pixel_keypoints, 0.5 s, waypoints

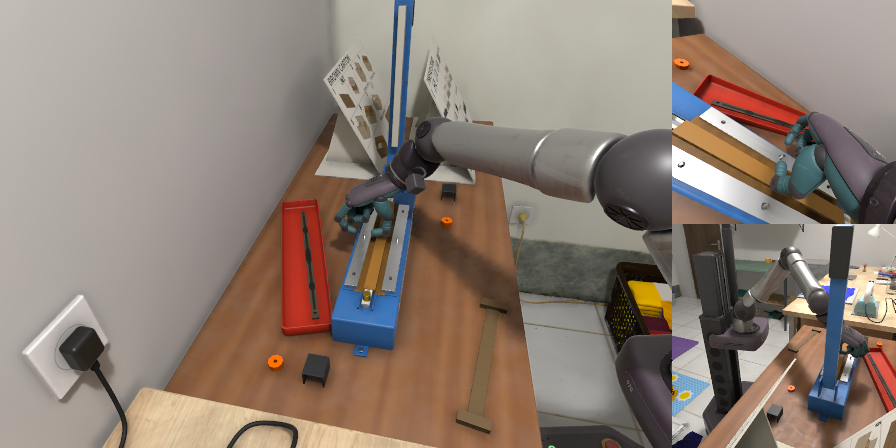R 54 23 843, -2 84 54, -98 -13 16, 16, tips 17 25 106, 17 68 108, 7 44 65, -10 43 57, -22 38 55. Base. Camera 596, -4 -81 -59

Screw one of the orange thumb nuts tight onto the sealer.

R477494318487584339470579339t500501500i500500500m499499508r500496507l501501503 B500500500
